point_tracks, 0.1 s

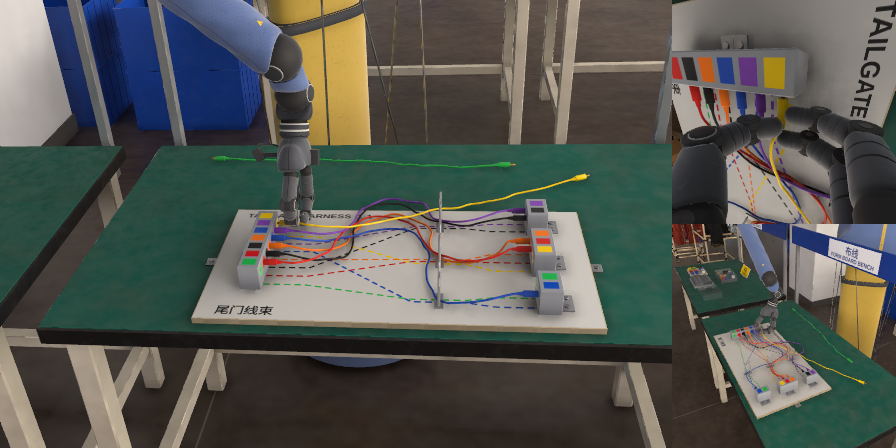R -83 0 1614, 0 98 18, 17 -18 97, 0, tips 0 -13 159, 15 10 160, -15 3 160. Base. Camera 882, -6 -85 -52
0: (293.8, 164.2, 1.592)
1: (293.4, 223.8, 1.604)
2: (295.5, 222.0, 1.623)
3: (0.000, -0.013, 0.159)
4: (0.015, 0.010, 0.160)
5: (-0.015, 0.003, 0.160)
base: (0.000, 0.000, 0.000)

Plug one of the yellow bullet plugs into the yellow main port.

0: (288.4, 165.5, 1.594)
1: (287.9, 225.0, 1.607)
2: (290.1, 223.2, 1.626)
3: (0.000, 0.007, 0.145)
4: (0.015, -0.007, 0.150)
5: (-0.015, -0.013, 0.149)
base: (0.000, 0.000, 0.001)
